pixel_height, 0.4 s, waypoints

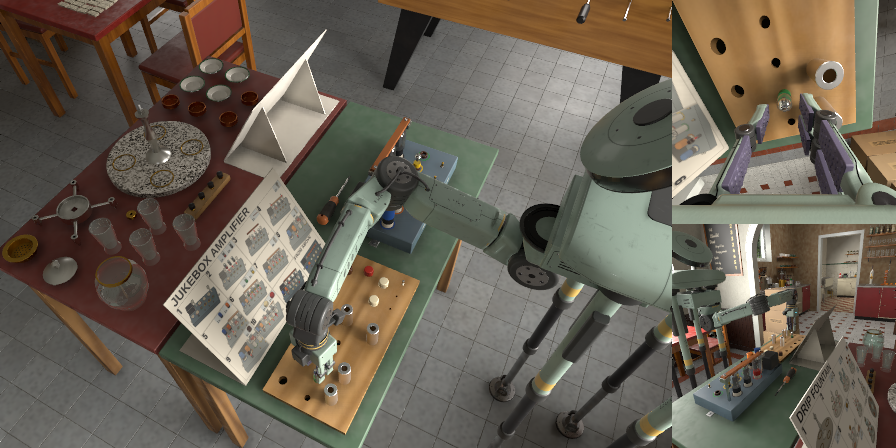R -64 1112 461, 0 100 0, 74 0 -67, 34. Base. Camera 1189, -1 79 61, 100 2 0

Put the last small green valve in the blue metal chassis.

R316371037500500500500 B500500500
